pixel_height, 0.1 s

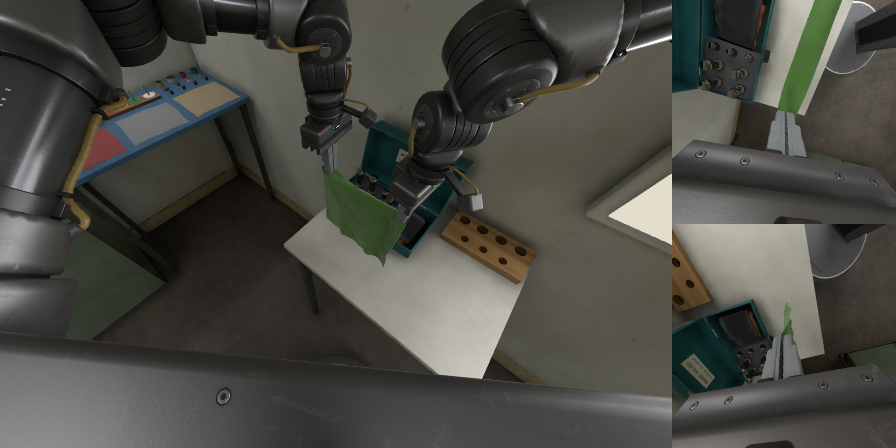R 135 387 294, -4 100 4, -70 0 -71, 2. L -13 387 436, 4 100 -3, -59 0 -81, 1. Base. Head 5 55. Camera 693, 0 82 57, 100 0 0

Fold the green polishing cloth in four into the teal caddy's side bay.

R403214306500500500501 L329165306500500500501 B500500499 E500500
